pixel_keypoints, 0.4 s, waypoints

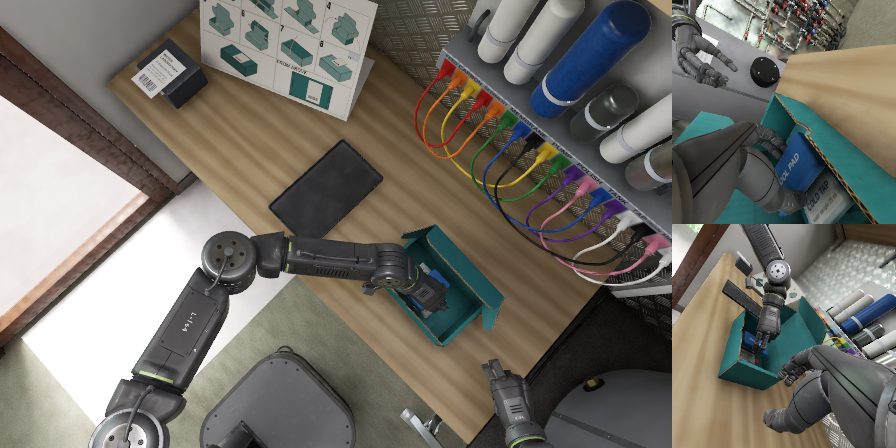R 303 305 859, 7 -5 100, -21 -98 -3, 38, tips 13 14 104, 20 65 106, 5 65 105, -8 33 56, -18 33 50. L 207 150 993, 31 -5 95, -65 -74 17, 47, tips 12 -9 105, 20 -68 105, 5 -69 105, -9 -36 47, -18 -35 42. Base. Camera 1059, 0 -22 -98

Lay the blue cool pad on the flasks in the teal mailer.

R673773500657755500650708500t500500500i500500500r500500500l500500500 L582615519580585515597611518t501484498i499509499m499507499r500500500l501501501 B500500500
